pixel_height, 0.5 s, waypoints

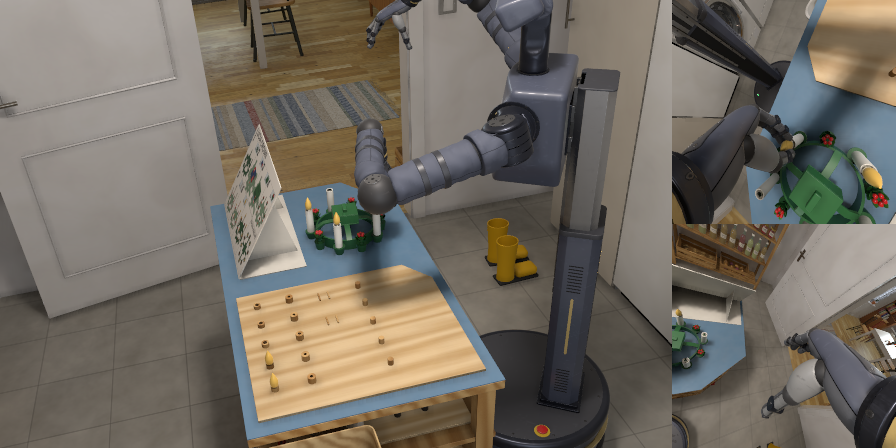R 104 680 2013, 0 100 0, -93 0 36, 96, tips 15 -12 123, 21 106 124, 4 106 125, -13 107 122, -28 104 102. L 32 1039 1710, -41 90 14, -86 -43 28, 13, tips 15 -34 124, 23 -60 125, 6 -63 126, -11 -43 56, -22 -42 51. Base. Camera 1161, -4 54 84, 100 8 0

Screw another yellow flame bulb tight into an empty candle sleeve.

R389044481 L375205121500600500487t500491497i500503499m500505498r500500500l501501501 B500500500
